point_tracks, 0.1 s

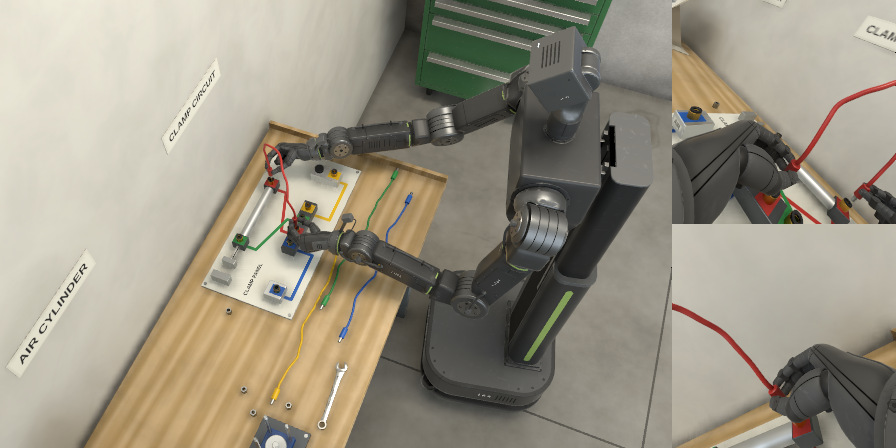R -178 -152 1859, -64 75 -16, -75 -56 36, 8, tips 13 28 104, 20 49 105, 5 49 105, -9 36 47, -18 35 43. L -104 -5 1769, -51 -57 64, 85 -46 27, 8, tips 13 -29 105, 20 -50 106, 5 -50 105, -9 -36 47, -19 -35 43. Base. Camera 1600, -1 -52 -85
0: (298.9, 136.1, 1.878)
1: (274.1, 170.6, 1.854)
2: (266.8, 165.1, 1.864)
3: (0.013, 0.028, 0.104)
4: (0.020, 0.049, 0.105)
5: (0.005, 0.049, 0.105)
6: (-0.009, 0.036, 0.047)
7: (-0.018, 0.035, 0.043)
10: (318.0, 248.5, 1.692)
11: (299.9, 218.8, 1.772)
12: (290.7, 223.7, 1.765)
13: (0.013, -0.029, 0.105)
14: (0.020, -0.050, 0.106)
15: (0.005, -0.050, 0.105)
16: (-0.009, -0.036, 0.047)
17: (-0.019, -0.035, 0.043)
base: (0.000, 0.000, 0.000)

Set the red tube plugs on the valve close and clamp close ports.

0: (298.7, 136.1, 1.879)
1: (272.8, 169.8, 1.856)
2: (267.6, 165.9, 1.863)
3: (0.014, 0.045, 0.098)
4: (0.018, 0.042, 0.102)
5: (0.004, 0.040, 0.101)
10: (317.9, 248.4, 1.691)
11: (298.7, 219.6, 1.772)
12: (292.1, 223.1, 1.767)
13: (0.014, -0.047, 0.098)
14: (0.018, -0.039, 0.101)
15: (0.005, -0.043, 0.102)
17: (-0.018, -0.035, 0.043)
